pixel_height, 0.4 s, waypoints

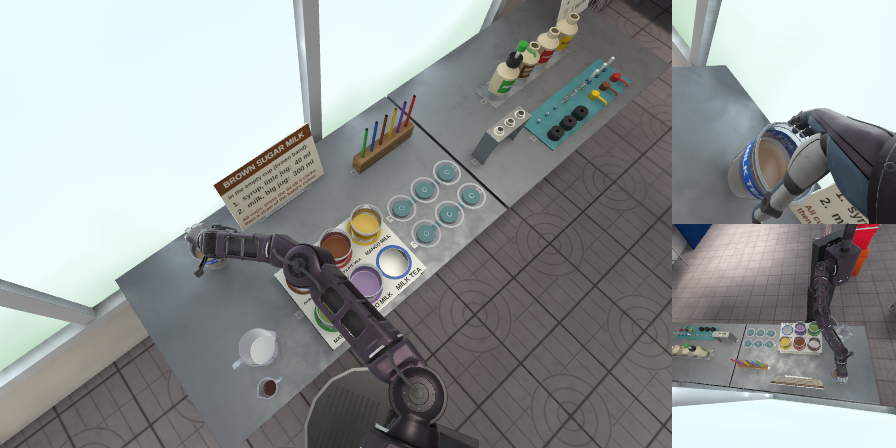R -353 1046 351, 0 100 0, -81 0 58, 81, tips 11 -19 99, 18 97 99, 3 95 103, -11 96 99, -23 94 81. Base. Camera 1186, 2 93 38, 100 -2 0

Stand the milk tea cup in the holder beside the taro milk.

R204247140500500500494t500526507i500500500m500490503r498484504l499501499
